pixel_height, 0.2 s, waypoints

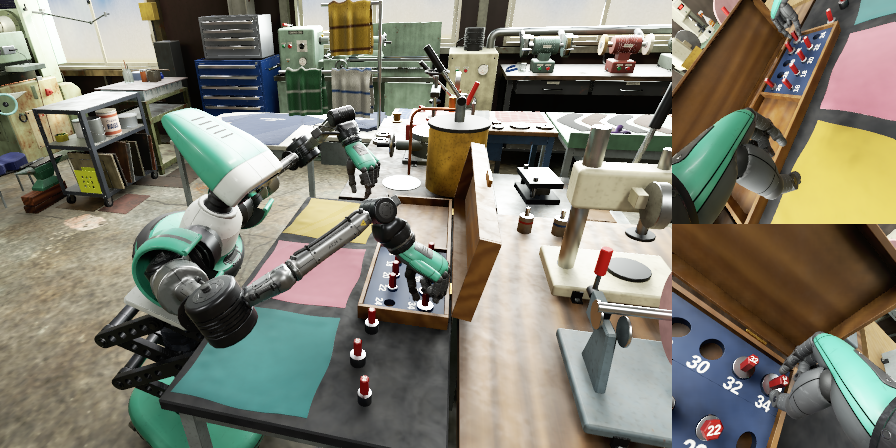R 168 552 700, -1 100 0, 97 1 -23, 13, tips 15 27 125, 15 66 126, 6 43 72, -10 40 65, -21 39 58. L 53 495 1110, -1 100 -1, -59 0 81, 25, tips 15 -19 125, 15 -75 125, 7 -44 74, -10 -40 66, -21 -39 59. Base. Camera 606, -2 47 88, 100 3 0

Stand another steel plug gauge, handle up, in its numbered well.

R426292062500500500507t500495500i500505500m500500501r500500501l500500500 L359191112500500500501t500501500i500500500m500500500r500500500l501500499 B500500500
